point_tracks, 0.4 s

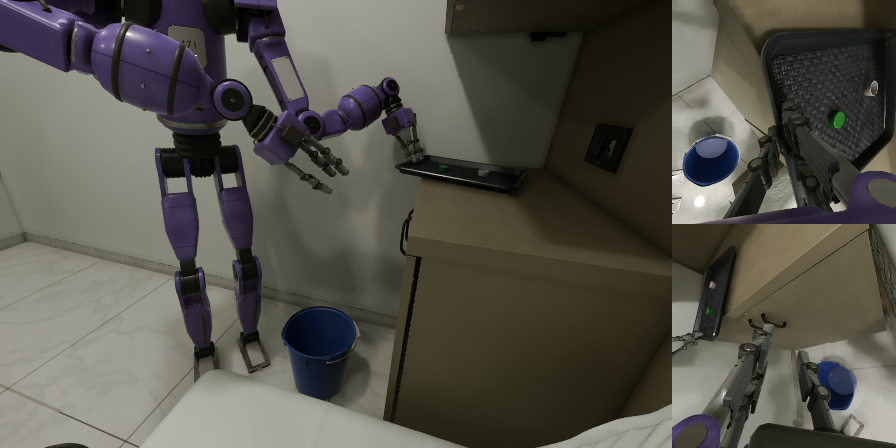R -17 -103 680, 71 51 49, -47 86 -21, 37. L 273 -233 1058, 40 92 5, 70 -27 -67, 11. Camera 593, 3 -92 -40
0: (285.0, 143.2, 0.622)
1: (333.3, 166.7, 0.686)
2: (321.2, 187.8, 0.674)
10: (399.9, 124.6, 1.052)
11: (417.0, 154.7, 1.048)
12: (409.3, 158.3, 1.068)

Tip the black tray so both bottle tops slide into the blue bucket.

0: (302.9, 148.8, 0.668)
1: (349.9, 166.1, 0.723)
2: (338.7, 187.1, 0.720)
10: (411.0, 124.9, 1.047)
11: (423.9, 156.4, 1.032)
12: (419.5, 158.7, 1.049)
